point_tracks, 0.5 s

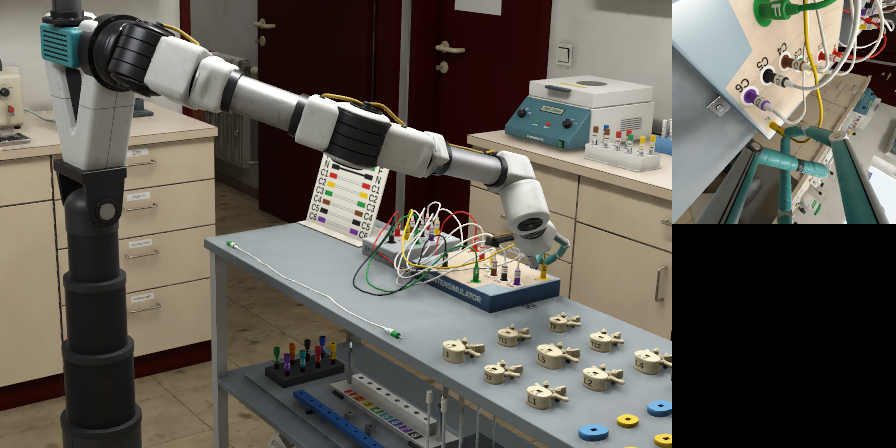R 429 81 2171, 29 38 88, 37 -89 27, 33, tips 0 53 154, 7 3 198, -6 6 198. Base. Camera 763, 2 -96 -28
0: (535.4, 240.8, 2.065)
1: (538.4, 273.7, 2.164)
2: (546.4, 250.4, 2.178)
3: (0.000, 0.053, 0.154)
4: (0.007, 0.003, 0.198)
5: (-0.006, 0.006, 0.198)
base: (0.000, 0.000, 0.000)

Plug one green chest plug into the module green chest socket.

0: (535.3, 240.3, 2.066)
1: (537.7, 274.9, 2.163)
2: (546.9, 248.3, 2.180)
4: (0.011, 0.006, 0.199)
5: (-0.012, 0.007, 0.199)
